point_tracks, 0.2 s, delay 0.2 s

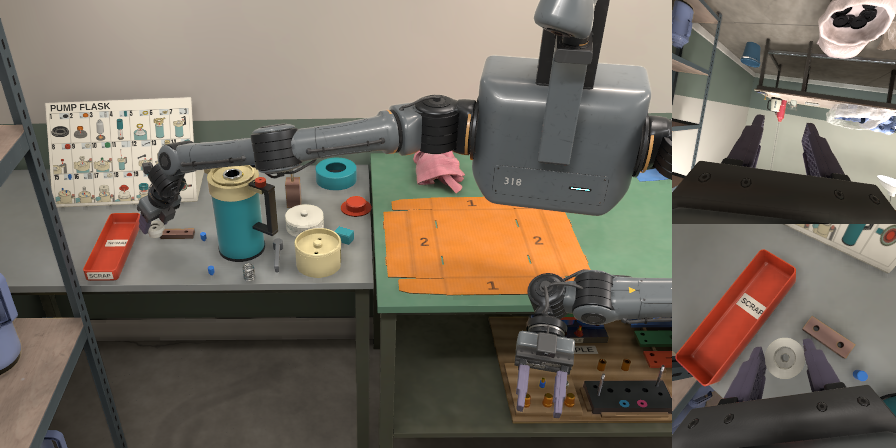R -472 -3 1862, -35 50 79, 71 -42 57, 49. L 343 307 1215, -23 83 -50, 96 13 -23, 49. Base. Camera 1876, -3 -82 -57
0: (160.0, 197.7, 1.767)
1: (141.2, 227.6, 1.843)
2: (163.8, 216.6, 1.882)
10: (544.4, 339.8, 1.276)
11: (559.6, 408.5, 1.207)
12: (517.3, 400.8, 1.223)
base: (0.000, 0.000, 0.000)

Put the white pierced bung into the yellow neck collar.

0: (176.1, 167.4, 1.709)
1: (156.6, 199.5, 1.784)
2: (177.2, 189.3, 1.821)
10: (544.3, 339.6, 1.276)
11: (559.4, 408.4, 1.207)
12: (517.1, 400.6, 1.224)
